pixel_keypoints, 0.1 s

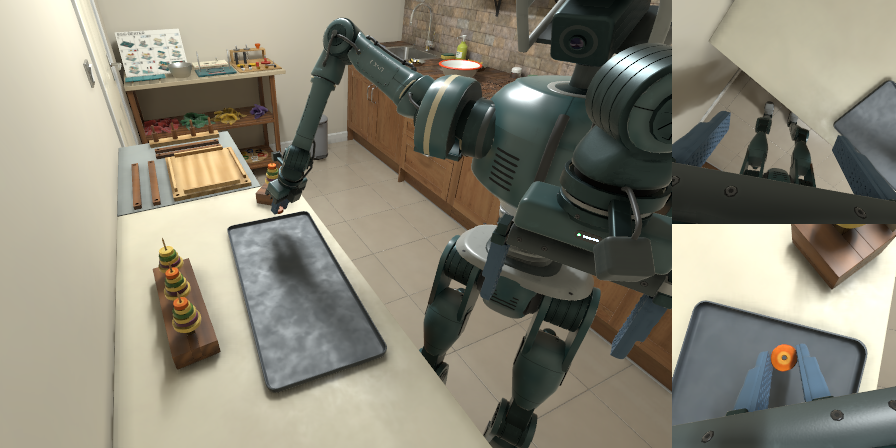R -169 -50 1137, -33 57 76, 67 -43 61, 27. L 212 87 375, 0 82 57, -80 -35 49, 110. Base. Camera 690, 0 -82 -57

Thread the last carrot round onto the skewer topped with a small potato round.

R436445461421484470431477465 L760478500 B500500500
